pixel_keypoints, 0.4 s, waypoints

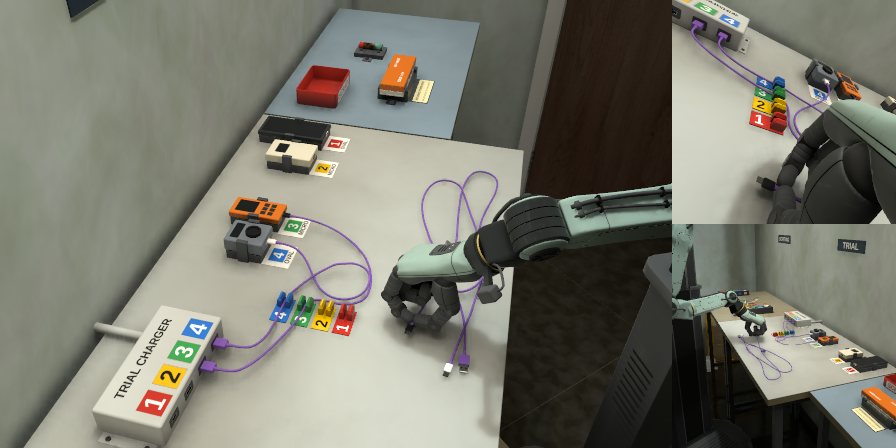R 118 152 1029, -13 81 57, -83 -40 38, 0, tips 22 46 129, 26 62 131, 8 53 79, -13 50 71. Base. Camera 1620, 1 -78 -62

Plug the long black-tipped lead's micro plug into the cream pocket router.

R586482491576581493564573493t501509496i501492495m500501497r500502496 B500500499
